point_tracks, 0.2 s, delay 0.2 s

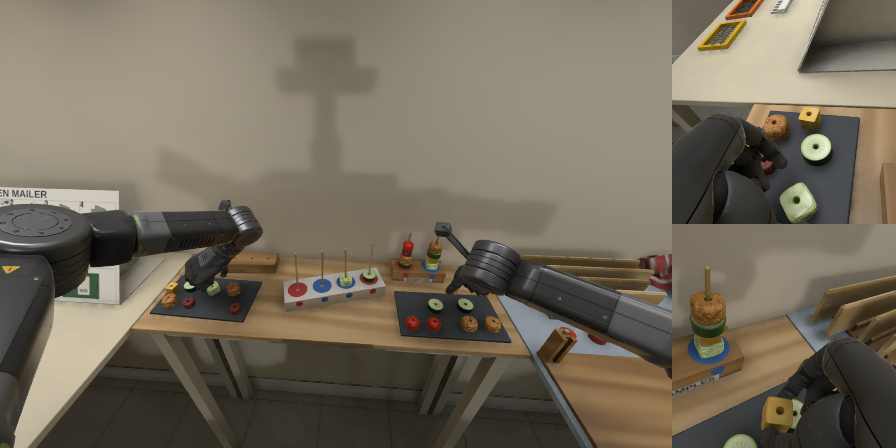R 289 152 614, -20 64 74, 82 -31 48, 11, tips 16 28 124, 15 65 125, 7 43 69, -9 40 61, -21 40 56. L -339 146 681, -17 63 76, 87 -27 42, 34, tips 15 -13 124, 15 -80 125, 6 -43 74, -10 -40 66, -21 -39 59. Base. Camera 546, 0 -84 -54
0: (485.9, 259.4, 0.525)
1: (450.4, 288.7, 0.607)
2: (458.0, 283.2, 0.621)
3: (0.016, 0.028, 0.124)
4: (0.015, 0.065, 0.125)
5: (0.007, 0.043, 0.069)
6: (-0.009, 0.040, 0.061)
7: (-0.021, 0.040, 0.056)
10: (197.7, 253.1, 0.590)
11: (219.1, 273.8, 0.692)
12: (197.6, 281.0, 0.670)
13: (0.015, -0.013, 0.124)
14: (0.015, -0.080, 0.125)
15: (0.006, -0.043, 0.074)
16: (-0.010, -0.040, 0.066)
17: (-0.021, -0.039, 0.059)
base: (0.000, 0.000, 0.000)

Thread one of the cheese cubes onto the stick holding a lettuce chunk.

0: (435.8, 241.8, 0.516)
1: (409.9, 271.6, 0.605)
2: (416.4, 269.1, 0.612)
3: (0.016, 0.032, 0.123)
4: (0.015, 0.062, 0.124)
5: (0.006, 0.043, 0.068)
6: (-0.010, 0.041, 0.060)
7: (-0.021, 0.041, 0.055)
10: (197.5, 253.2, 0.590)
11: (219.1, 273.8, 0.692)
12: (197.4, 281.1, 0.670)
